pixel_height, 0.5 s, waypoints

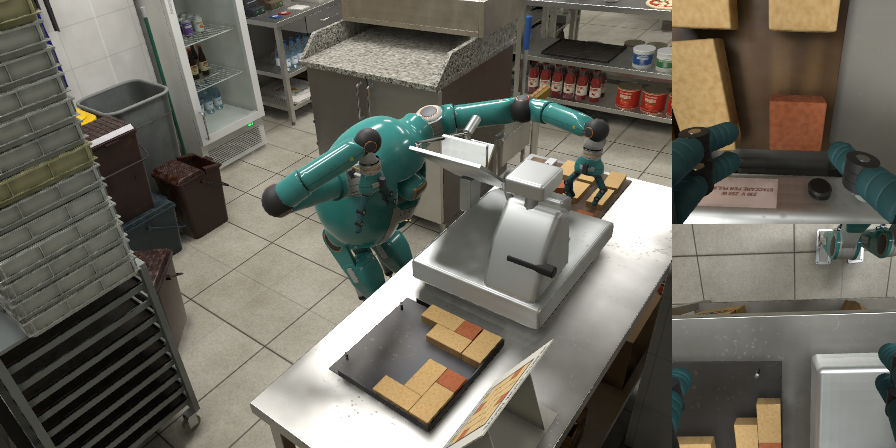R 4 929 1404, 0 100 0, 65 0 76, 126, tips 0 -75 146, 12 74 147, -12 74 147. L 691 1098 1643, -8 99 -7, 73 1 -68, 62, tips 0 40 146, 12 -39 147, -12 -39 146. Base. Camera 1190, -6 56 83, 99 12 0

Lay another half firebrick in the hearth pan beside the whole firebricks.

R374214262500500500500i500500500 L586198092499499498501t500500500i500500500m500500500 B500500500
